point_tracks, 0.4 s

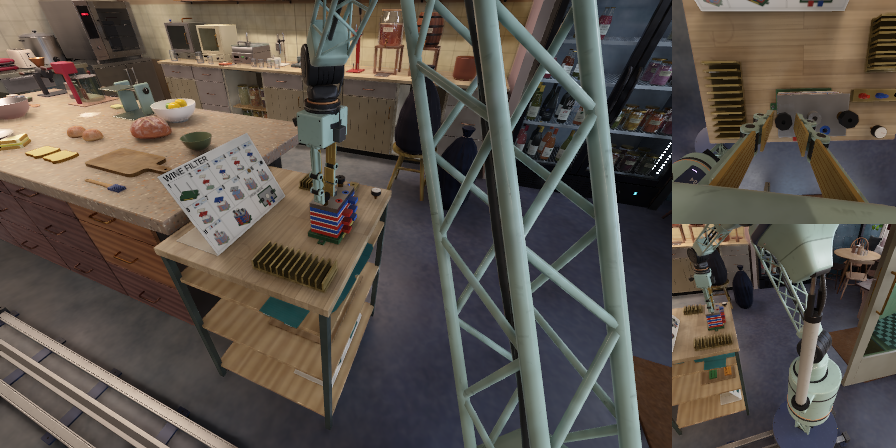R -35 -97 864, 0 80 60, 53 -51 68, 42. Base. Head -16 37. Camera 1465, 0 -80 -60
0: (322.7, 153.2, 0.792)
1: (317.6, 195.4, 0.843)
2: (329.2, 186.4, 0.885)
base: (0.000, 0.000, 0.000)
head: (-0.286, 0.643)

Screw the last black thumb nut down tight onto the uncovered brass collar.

0: (322.6, 153.1, 0.792)
1: (324.3, 196.1, 0.840)
2: (322.9, 185.6, 0.889)
head: (-0.284, 0.643)
